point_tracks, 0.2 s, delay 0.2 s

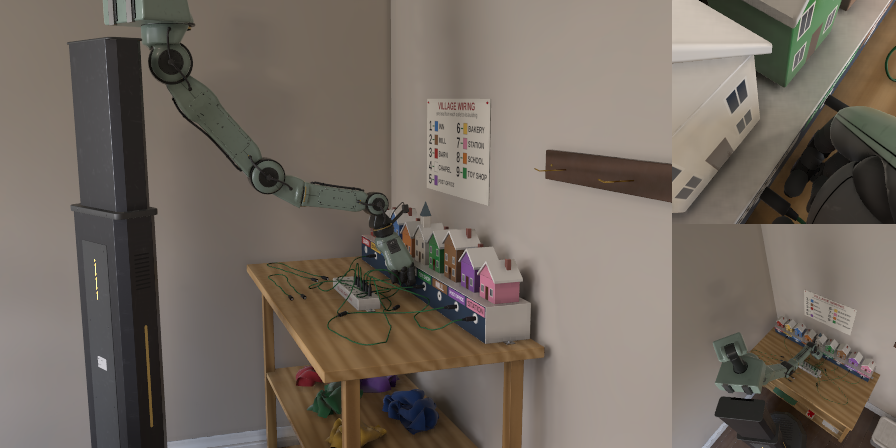R 207 169 2340, 9 71 70, 41 61 -67, 9, tips 22 37 128, 23 79 130, 8 52 83, -14 50 74. Base. Camera 613, -2 -99 -17
0: (400.0, 251.1, 2.256)
1: (399.1, 274.1, 2.350)
2: (403.4, 280.2, 2.331)
3: (0.022, 0.037, 0.128)
4: (0.023, 0.079, 0.130)
5: (0.008, 0.052, 0.083)
6: (-0.014, 0.050, 0.074)
base: (0.000, 0.000, 0.000)

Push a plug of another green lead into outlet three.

0: (398.3, 247.9, 2.248)
1: (396.1, 269.2, 2.348)
2: (403.2, 279.1, 2.316)
3: (0.022, 0.024, 0.129)
4: (0.022, 0.088, 0.130)
5: (0.008, 0.052, 0.089)
6: (-0.013, 0.048, 0.079)
